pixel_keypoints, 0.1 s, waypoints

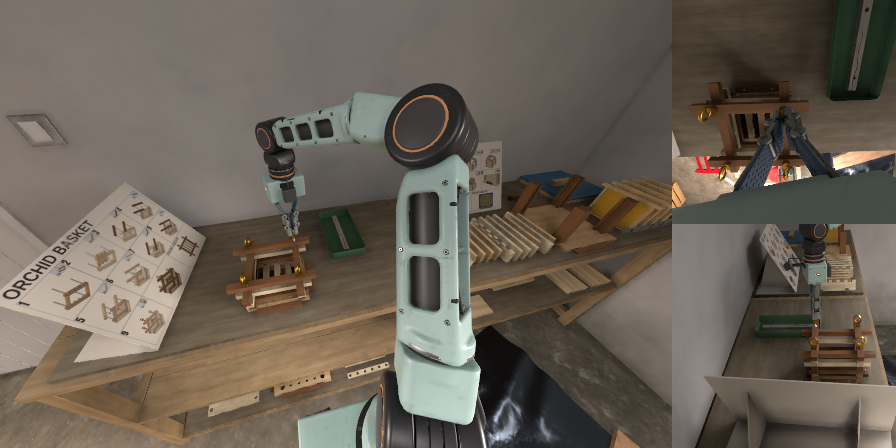R -135 13 685, 0 76 64, 89 -29 35, 5. Base. Camera 630, 0 -77 -64

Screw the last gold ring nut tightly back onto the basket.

R450460512453510512458508507 B500500500
